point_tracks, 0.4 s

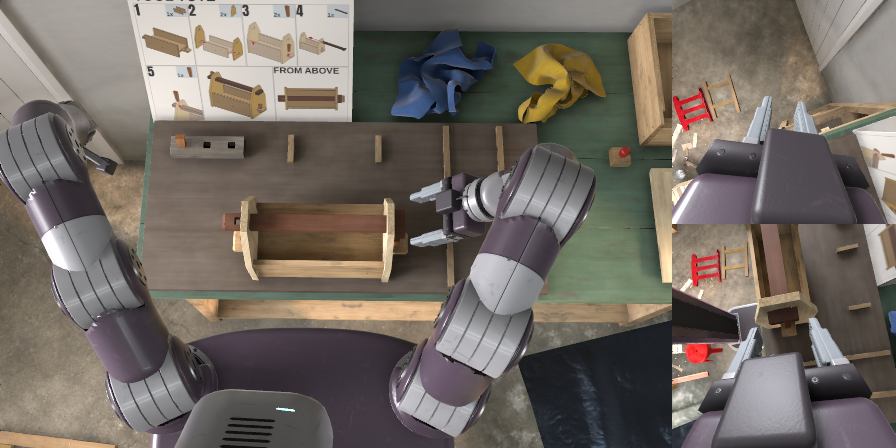R 145 -8 1227, -62 21 75, 2 -96 29, 68. L -522 -126 1298, -49 11 86, 52 -76 39, 34. Base. Camera 2192, -1 -29 -96
0: (473.5, 202.1, 1.136)
1: (420.0, 243.3, 1.214)
2: (419.3, 194.1, 1.239)
10: (57.6, 139.5, 1.194)
11: (57.2, 142.7, 1.308)
12: (37.2, 164.2, 1.287)
base: (0.000, 0.000, 0.000)

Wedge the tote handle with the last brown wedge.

0: (486.8, 202.5, 1.136)
1: (432.4, 243.8, 1.213)
2: (431.3, 194.6, 1.238)
10: (71.1, 135.9, 1.201)
11: (68.9, 139.6, 1.315)
12: (50.6, 162.0, 1.294)
